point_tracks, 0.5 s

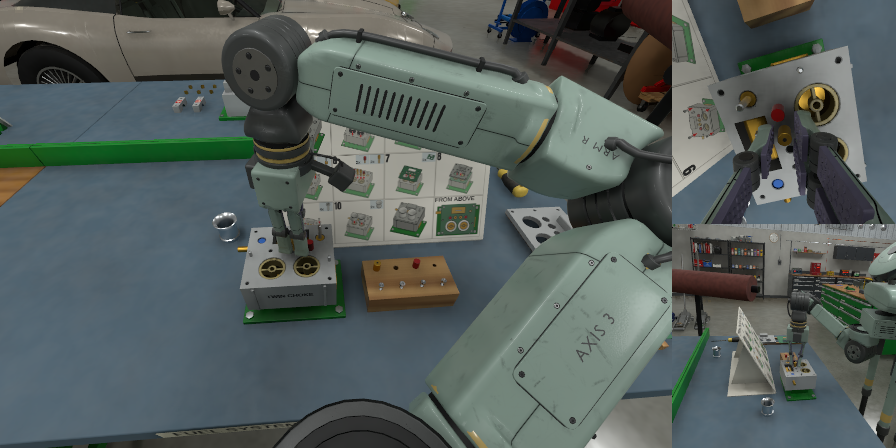R -62 22 448, 0 71 70, -20 69 -70, 18. Base. Head 13 45. Camera 1317, 0 -71 -70
0: (285.7, 172.4, 0.364)
1: (298.4, 228.6, 0.461)
2: (291.1, 246.2, 0.435)
base: (0.000, 0.000, 0.000)
head: (0.220, 0.781)

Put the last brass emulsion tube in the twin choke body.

0: (286.6, 158.0, 0.349)
1: (299.8, 218.6, 0.448)
2: (291.9, 237.5, 0.420)
